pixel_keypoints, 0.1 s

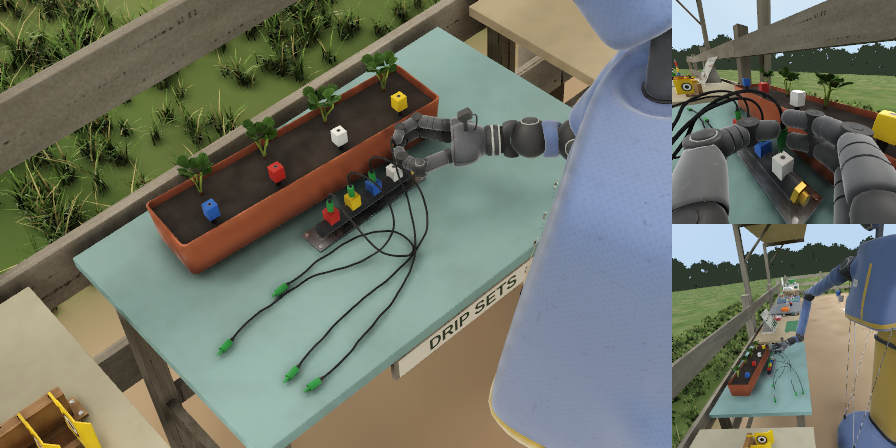R 113 -150 2181, -99 6 11, 3 -72 69, 3, tips 0 -16 158, 15 6 161, -15 13 161. Base. Camera 1622, -10 -67 -73

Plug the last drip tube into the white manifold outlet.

R618378500557389501557380499t500505498i500494497m500494497 B500500500
